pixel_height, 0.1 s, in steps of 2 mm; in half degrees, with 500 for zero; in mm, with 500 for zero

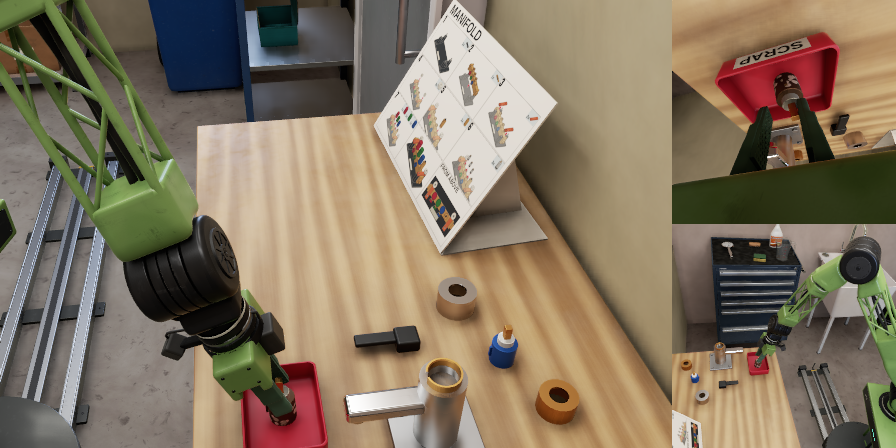R -64 682 512, 36 93 6, -15 0 99, 33. Camera 1616, 0 63 78, 100 0 0

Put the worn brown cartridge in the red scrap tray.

R282391471500500500501
